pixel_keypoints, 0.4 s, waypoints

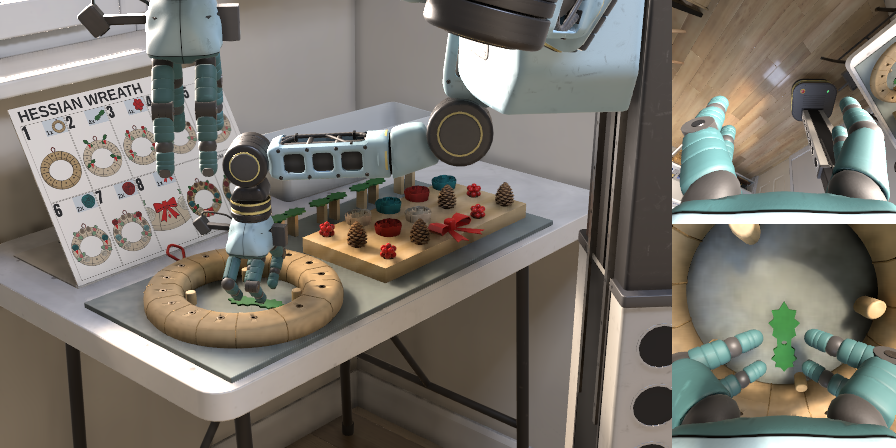R -121 112 1692, 2 93 38, 26 -37 89, 36, tips 19 -26 110, 19 26 110, -19 26 111, -19 -26 111. L -133 -78 1031, 1 93 38, -5 -37 93, 112, tips 19 66 131, 19 -66 131, -19 -66 131, -19 66 131. Base. Camera 754, -1 -93 -37

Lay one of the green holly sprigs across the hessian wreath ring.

R417515504416631510423617498t500511499i500490499m500488498r500512498 L347178500 B500500500
